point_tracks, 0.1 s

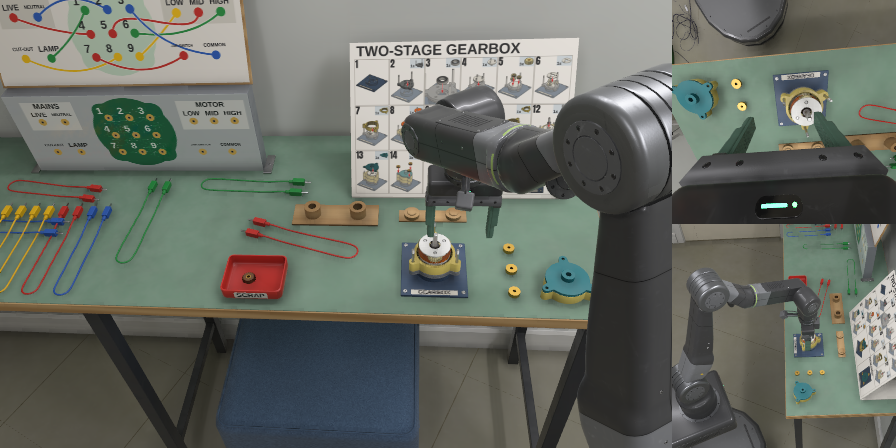R 205 8 1013, 8 70 71, -99 -1 12, 85. Base. Camera 861, -8 -70 -71
0: (464.4, 172.8, 0.928)
1: (491.4, 228.1, 1.007)
2: (427.1, 227.3, 1.019)
base: (0.000, 0.000, 0.000)

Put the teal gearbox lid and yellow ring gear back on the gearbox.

0: (503.7, 176.2, 0.916)
1: (528.1, 231.9, 0.995)
2: (462.5, 231.2, 1.007)
